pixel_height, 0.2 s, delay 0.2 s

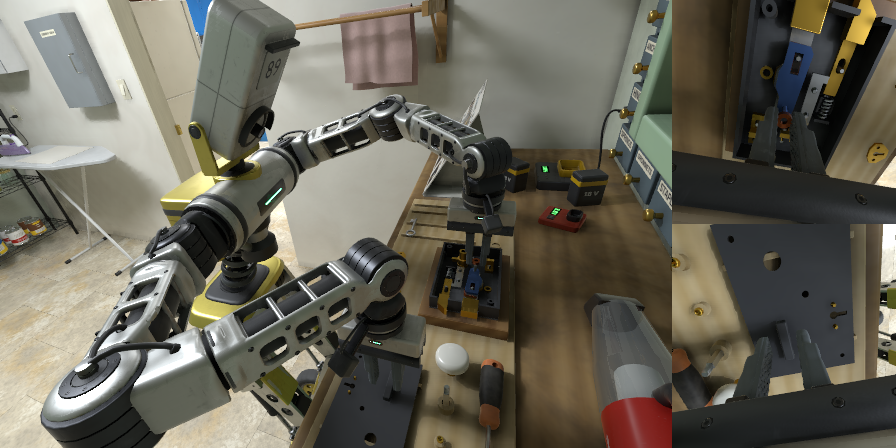R 10 472 320, 0 100 0, -92 0 39, 26. L 218 448 545, 0 100 0, -92 0 39, 14. Base. Camera 539, -7 52 85, 99 14 0

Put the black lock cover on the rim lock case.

R386380059 L475259086500500500486 B500500500
